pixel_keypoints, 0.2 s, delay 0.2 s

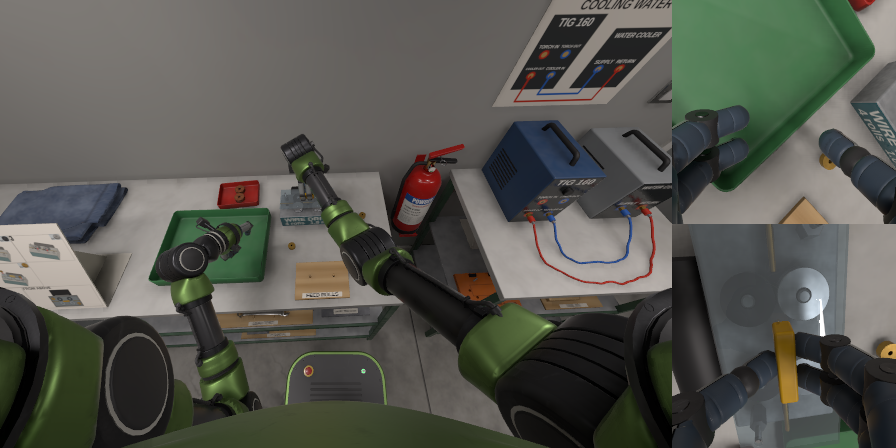R -105 -108 887, 1 64 77, 7 77 -64, 6, tips 0 -11 145, 12 12 146, -12 12 147. L -290 50 740, -8 10 99, 65 -75 13, 45, tips 0 32 145, 12 -31 147, -12 -30 146. Base. Head 0 57. Camera 1661, 0 -54 -84

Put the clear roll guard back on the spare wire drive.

R467418516470455510470460518t500524487i500479490m500478489 L389521500412509501395537499t500500500i500501500m500501500 B500500500 E499499
